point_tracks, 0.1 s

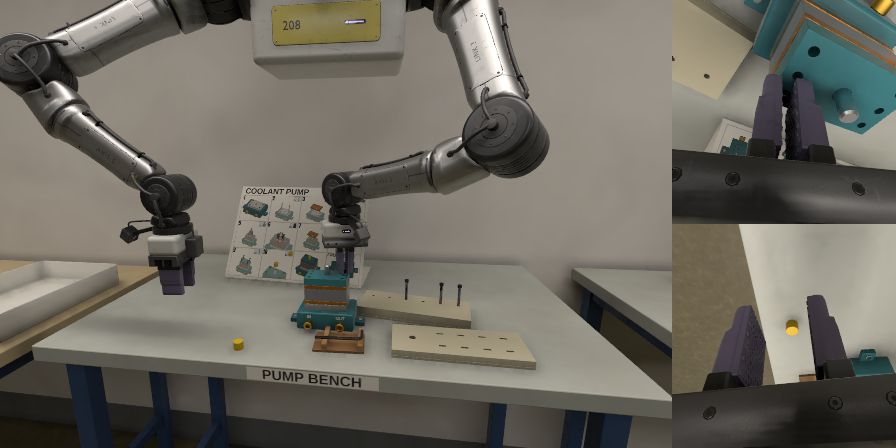R -303 115 679, 1 98 21, 4 -21 98, 34. L 19 94 786, 1 98 21, -99 4 -13, 8. Base. Camera 1240, -1 -98 -21
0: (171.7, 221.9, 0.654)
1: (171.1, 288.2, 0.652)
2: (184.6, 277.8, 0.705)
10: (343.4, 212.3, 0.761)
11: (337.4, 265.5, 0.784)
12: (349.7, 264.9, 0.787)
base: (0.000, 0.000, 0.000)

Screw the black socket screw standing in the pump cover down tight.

0: (171.9, 221.9, 0.654)
1: (171.3, 288.2, 0.653)
2: (184.7, 277.7, 0.706)
10: (343.4, 212.3, 0.761)
11: (334.0, 265.5, 0.784)
12: (353.1, 265.0, 0.787)
